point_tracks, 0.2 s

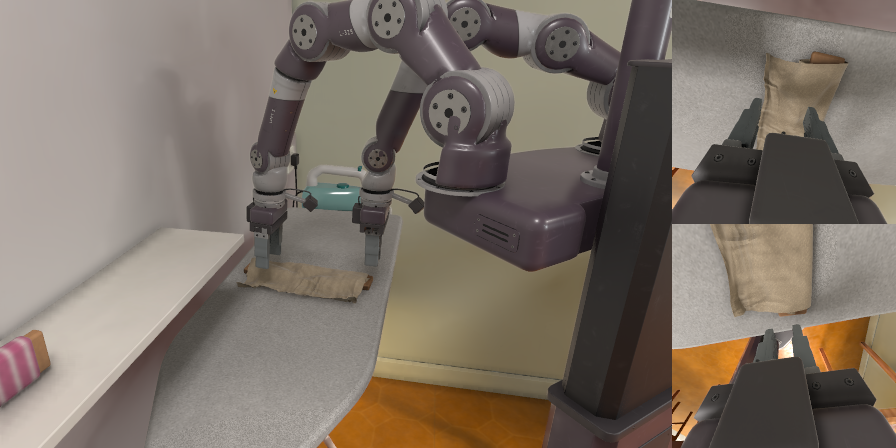R 79 70 1027, -2 93 37, 21 -36 91, 24. L -148 69 1052, -7 92 39, 25 -36 90, 60. Base. Camera 1410, 0 -93 -37
0: (374.9, 203.0, 0.982)
1: (370.3, 260.3, 1.006)
2: (373.2, 251.5, 1.047)
10: (268.4, 203.4, 1.006)
11: (274.5, 247.3, 1.088)
12: (260.6, 262.5, 1.016)
base: (0.000, 0.000, 0.000)

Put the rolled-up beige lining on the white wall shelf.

0: (386.4, 193.7, 1.019)
1: (384.4, 249.2, 1.044)
2: (386.2, 240.9, 1.085)
10: (287.2, 199.8, 1.025)
11: (294.5, 242.4, 1.112)
12: (280.3, 259.4, 1.029)
